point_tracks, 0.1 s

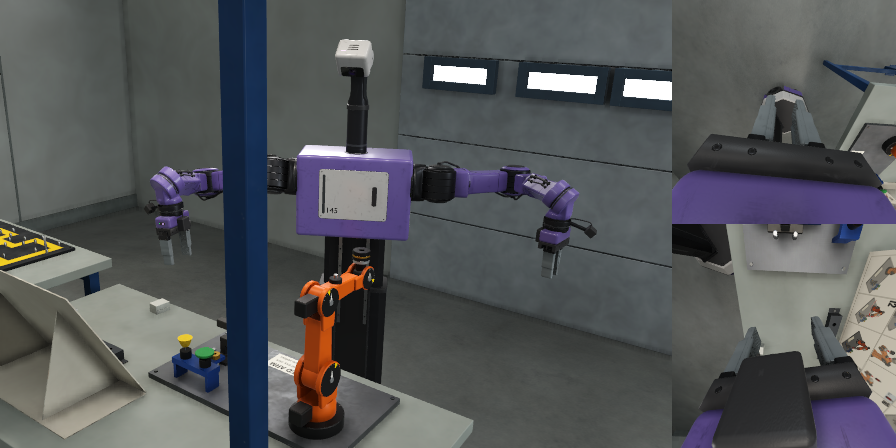R -448 90 1793, 7 96 27, -37 27 -89, 74. L 582 129 1725, -4 95 30, -64 21 -73, 26. Base. Camera 925, 3 -95 -31
0: (171.0, 213.8, 1.761)
1: (186.3, 249.5, 1.835)
2: (166.8, 260.0, 1.752)
10: (554.8, 228.6, 1.688)
11: (545.3, 272.6, 1.708)
12: (551.9, 268.2, 1.741)
base: (0.000, 0.000, 0.000)

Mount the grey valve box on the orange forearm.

0: (163.3, 221.2, 1.813)
1: (178.3, 255.7, 1.887)
2: (157.1, 266.0, 1.807)
10: (554.8, 228.6, 1.688)
11: (545.3, 272.7, 1.708)
12: (551.9, 268.2, 1.741)
